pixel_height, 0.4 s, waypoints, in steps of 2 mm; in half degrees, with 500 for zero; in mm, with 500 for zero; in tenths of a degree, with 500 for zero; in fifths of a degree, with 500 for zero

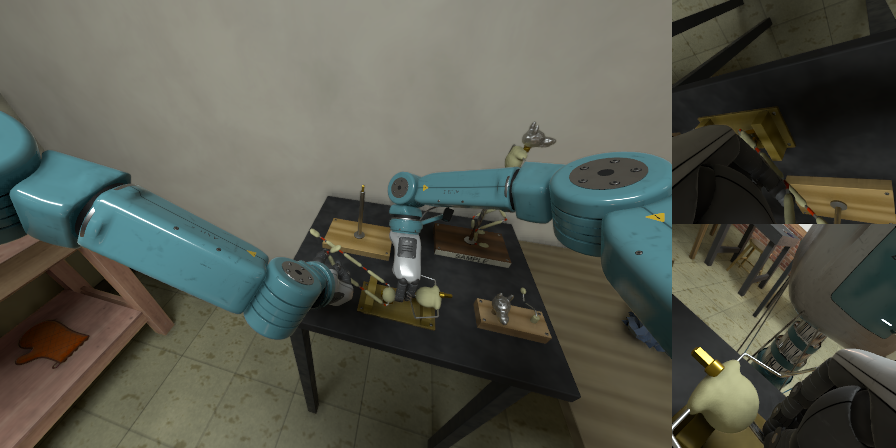R 149 468 325, 4 100 -4, -23 -3 -97, 0, tips 15 45 124, 21 54 126, 4 52 125. L -6 375 337, 2 20 98, -60 -78 17, 10, tips 19 -29 124, 15 -64 125, 6 -44 66. Base. Head -6 40. Camera 1380, 0 64 77, 100 0 0

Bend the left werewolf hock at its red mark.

R403294453500500500500t501505498i499495498m500499500 L336260502508500535490t494490497i502509498m500499497 E501500
